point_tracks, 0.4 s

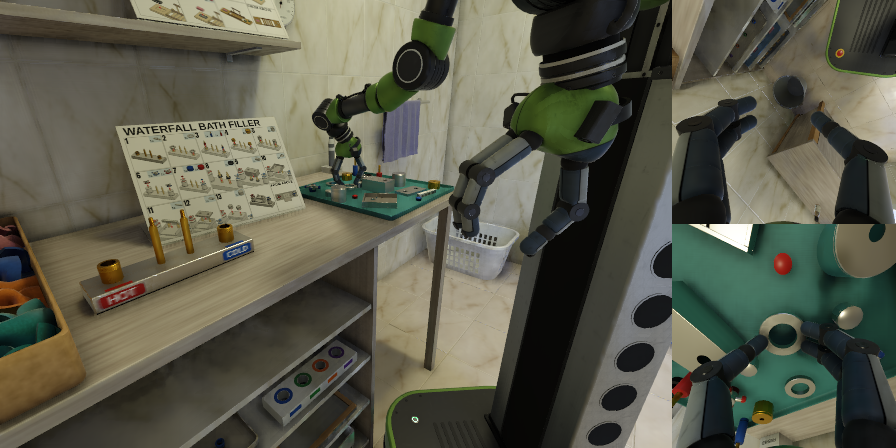R 44 -146 1113, 2 93 38, -95 14 -29, 36, tips 0 -27 144, 12 26 146, -12 26 146. L 171 7 333, -35 88 33, 93 31 17, 60, tips 0 39 145, 12 -38 146, -12 -38 146. Base. Camera 314, -2 -93 -36
0: (347.4, 145.6, 1.067)
1: (355.2, 180.0, 1.121)
2: (340.1, 181.6, 1.105)
3: (0.000, -0.027, 0.144)
4: (0.012, 0.026, 0.146)
5: (-0.012, 0.026, 0.146)
10: (568.2, 115.2, 0.294)
11: (532.0, 241.0, 0.340)
12: (466.9, 217.3, 0.327)
13: (0.000, 0.039, 0.145)
14: (0.012, -0.038, 0.146)
15: (-0.012, -0.038, 0.146)
base: (0.000, 0.000, 0.000)

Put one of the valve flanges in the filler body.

0: (352.3, 129.1, 1.018)
1: (352.6, 162.5, 1.099)
2: (342.7, 164.5, 1.080)
3: (0.000, -0.013, 0.140)
4: (0.012, 0.014, 0.143)
5: (-0.012, 0.014, 0.143)
10: (568.3, 115.4, 0.294)
11: (532.4, 241.3, 0.340)
12: (466.6, 217.4, 0.326)
14: (0.012, -0.039, 0.147)
15: (-0.012, -0.039, 0.147)
